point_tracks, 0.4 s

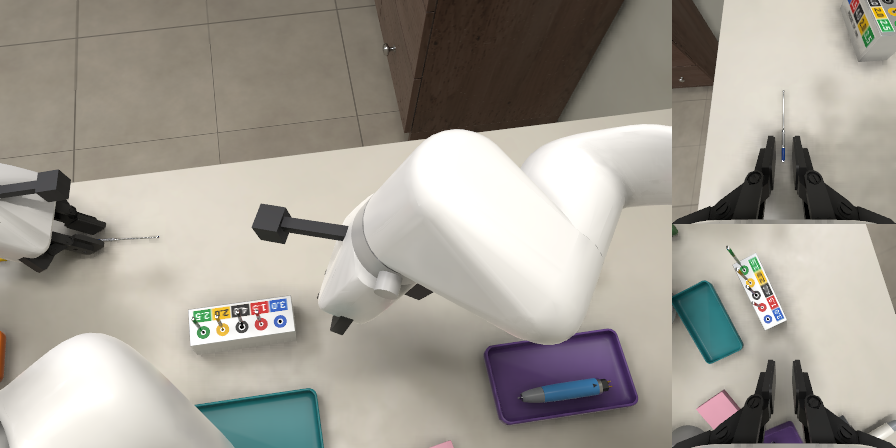R 6 61 657, -28 32 90, 29 -87 40, 18. L -316 11 807, 67 27 70, 7 91 -42, 18. Camera 768, 0 -42 -91
0: (382.1, 248.9, 0.548)
1: (335.2, 300.4, 0.649)
2: (345.9, 266.2, 0.664)
10: (-21.3, 203.9, 0.724)
11: (78.5, 246.3, 0.799)
12: (81.4, 218.3, 0.815)

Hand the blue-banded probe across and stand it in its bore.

0: (382.1, 248.9, 0.548)
1: (335.2, 300.4, 0.649)
2: (345.9, 266.3, 0.664)
10: (-21.1, 203.7, 0.724)
11: (78.9, 242.8, 0.801)
12: (81.2, 221.4, 0.814)
